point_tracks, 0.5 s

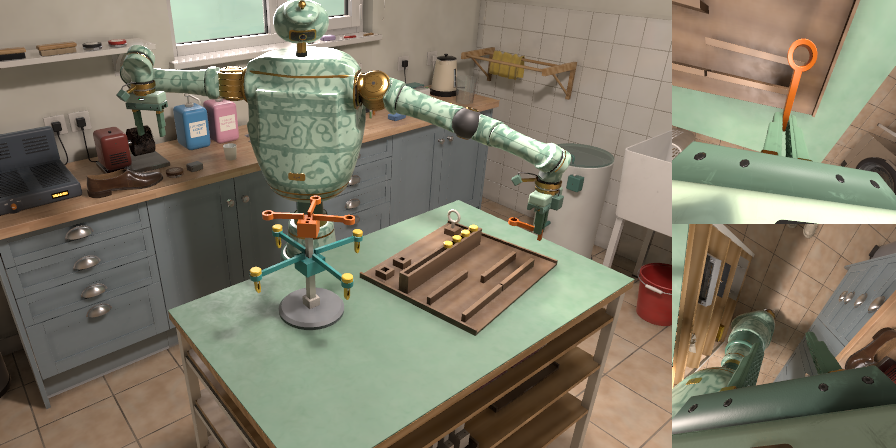R -560 -280 1695, 1 88 48, -98 -10 20, 60. L 579 14 1589, 0 88 47, 70 -34 63, 7. Base. Camera 904, -1 -88 -47
0: (143.7, 91.4, 1.637)
1: (162.6, 131.4, 1.687)
2: (138.7, 129.8, 1.703)
10: (545.7, 189.3, 1.533)
11: (540.5, 226.1, 1.598)
12: (536.1, 229.4, 1.581)
base: (0.000, 0.000, 0.000)

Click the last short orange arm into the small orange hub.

0: (143.7, 91.4, 1.637)
1: (162.6, 131.4, 1.687)
2: (138.6, 129.7, 1.702)
10: (545.8, 189.3, 1.532)
11: (540.0, 226.5, 1.595)
12: (536.7, 228.9, 1.582)
base: (0.021, -0.023, 0.054)
